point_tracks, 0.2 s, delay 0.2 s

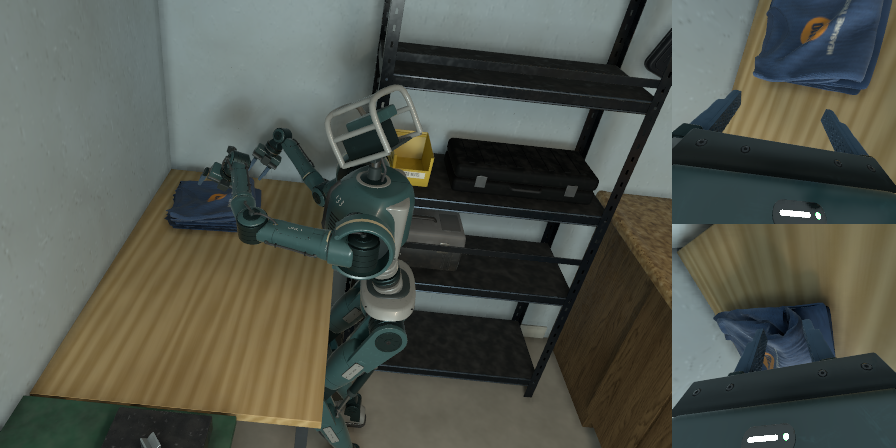R -338 -211 2271, -60 68 42, 80 52 30, 49. L -410 -122 1886, -50 36 79, 85 39 36, 110. Base. Camera 2025, 9 -83 -55
0: (269.4, 151.0, 2.220)
1: (246.5, 167.7, 2.260)
2: (260.6, 176.8, 2.281)
10: (228.1, 172.8, 1.792)
11: (233.3, 195.3, 1.910)
12: (198.5, 179.8, 1.863)
base: (0.000, 0.000, 0.000)

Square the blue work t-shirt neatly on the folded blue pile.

0: (269.2, 154.5, 2.240)
1: (246.7, 172.5, 2.273)
2: (260.9, 181.2, 2.293)
10: (228.1, 172.8, 1.792)
11: (233.3, 195.4, 1.910)
12: (198.5, 179.8, 1.863)
